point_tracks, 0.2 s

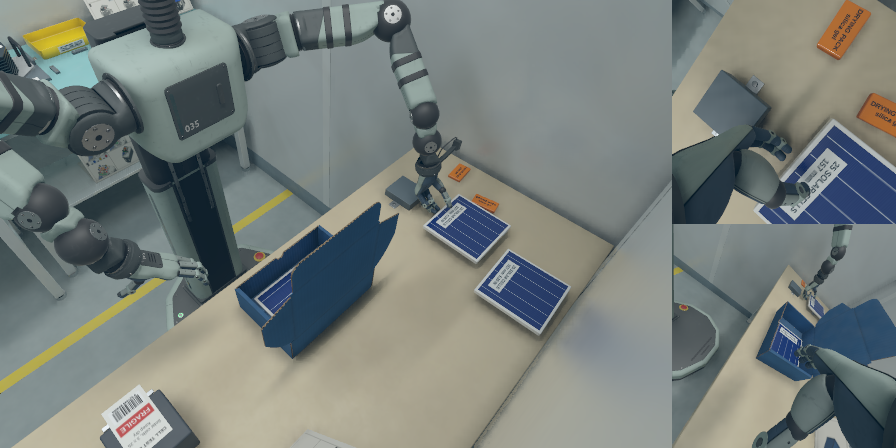R -320 118 823, -14 69 71, 89 -22 39, 81, tips 13 -31 89, 18 110 89, 3 111 91, -11 111 88. L 284 -47 1185, 56 82 12, 45 -18 -87, 40, tips 13 -13 105, 20 -66 105, 5 -66 105, -8 -34 55. Base. Camera 1710, 2 -65 -76
0: (154.0, 244.1, 0.738)
1: (134.7, 294.0, 0.803)
2: (191.0, 279.2, 0.843)
3: (0.013, -0.031, 0.089)
4: (0.018, 0.110, 0.089)
5: (0.003, 0.111, 0.091)
6: (-0.011, 0.111, 0.088)
10: (416.9, 168.3, 1.170)
11: (448.3, 203.2, 1.158)
12: (433.5, 208.0, 1.211)
13: (0.013, -0.013, 0.105)
14: (0.020, -0.066, 0.105)
15: (0.005, -0.066, 0.105)
16: (-0.008, -0.034, 0.055)
base: (0.000, 0.000, 0.000)

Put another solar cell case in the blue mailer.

0: (153.9, 244.3, 0.738)
1: (134.6, 294.1, 0.803)
2: (191.0, 279.3, 0.843)
5: (0.003, 0.110, 0.091)
10: (422.7, 175.5, 1.168)
11: (454.4, 210.4, 1.154)
12: (439.7, 215.1, 1.206)
13: (0.013, -0.014, 0.105)
14: (0.020, -0.065, 0.105)
15: (0.005, -0.065, 0.105)
